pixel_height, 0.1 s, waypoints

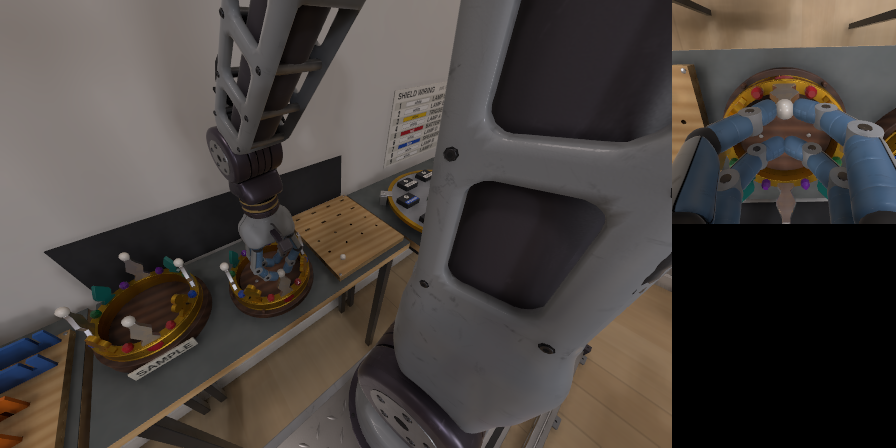R -125 377 305, 0 100 0, -79 0 -61, 11, tips 18 -12 146, 18 15 146, -18 6 146, -18 -6 146. Camera 487, 0 65 76, 100 0 0

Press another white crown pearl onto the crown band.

R276264111501500501501t500499500i500501500m500501500r500499500
